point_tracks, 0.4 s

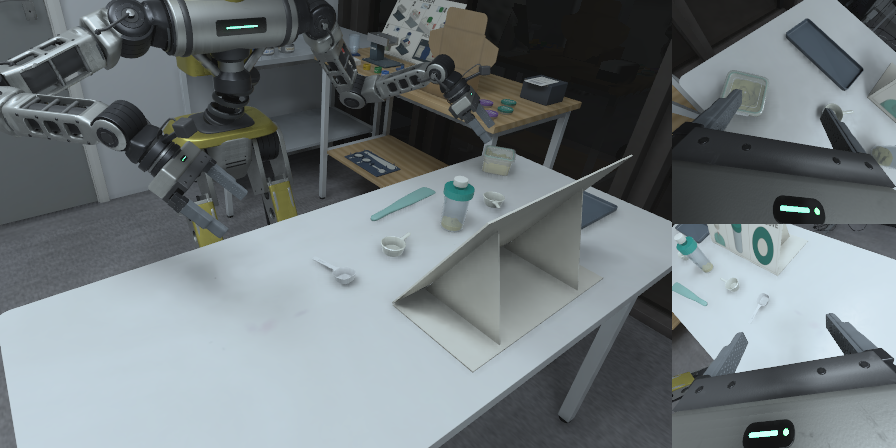R -178 -24 781, 73 61 31, -10 54 -83, 110. L 411 -254 1267, 66 73 18, -34 50 -80, 110. Base. Camera 602, 4 -84 -55
0: (167.9, 161.9, 0.745)
1: (239.0, 189.6, 0.836)
2: (216.5, 230.0, 0.727)
10: (459.7, 94.6, 1.245)
11: (484.8, 137.7, 1.216)
12: (488.5, 121.3, 1.319)
base: (0.000, 0.000, 0.000)

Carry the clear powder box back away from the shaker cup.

0: (167.9, 162.0, 0.745)
1: (239.0, 189.7, 0.836)
2: (216.5, 230.0, 0.727)
10: (445.0, 92.0, 1.153)
11: (471.7, 138.7, 1.123)
12: (476.9, 121.0, 1.226)
